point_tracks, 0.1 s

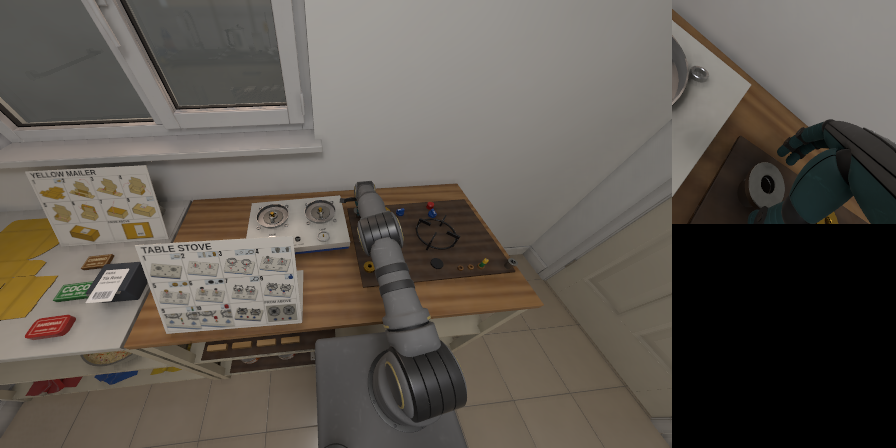R 100 -70 983, 0 66 75, 13 -74 66, 58, tips 12 4 104, 20 74 105, 5 75 105. Base. Head -6 49. Camera 754, 0 -66 -75
0: (360.0, 185.4, 0.893)
1: (357.2, 213.3, 0.957)
2: (358.2, 200.9, 1.009)
3: (0.012, 0.004, 0.104)
4: (0.020, 0.074, 0.105)
5: (0.005, 0.075, 0.105)
base: (0.000, 0.000, 0.000)
head: (-0.099, 0.851)

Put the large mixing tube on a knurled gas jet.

0: (359.9, 188.2, 0.902)
1: (357.1, 215.7, 0.967)
2: (358.1, 203.2, 1.018)
5: (0.006, 0.075, 0.105)
